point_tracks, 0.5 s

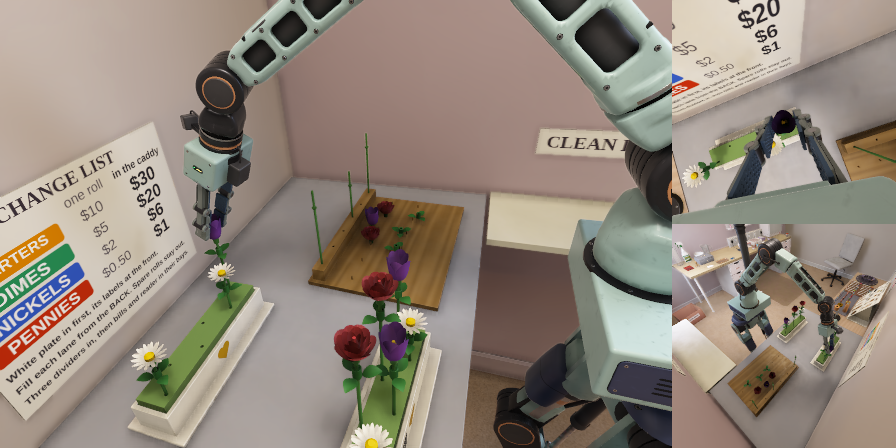R -228 -3 747, -28 68 68, 45 -53 72, 34. Base. Camera 615, -8 -84 -54
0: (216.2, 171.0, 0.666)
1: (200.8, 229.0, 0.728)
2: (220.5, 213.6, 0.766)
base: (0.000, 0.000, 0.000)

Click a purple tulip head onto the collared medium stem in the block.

0: (218.5, 176.6, 0.672)
1: (206.9, 230.5, 0.741)
2: (218.7, 221.1, 0.765)
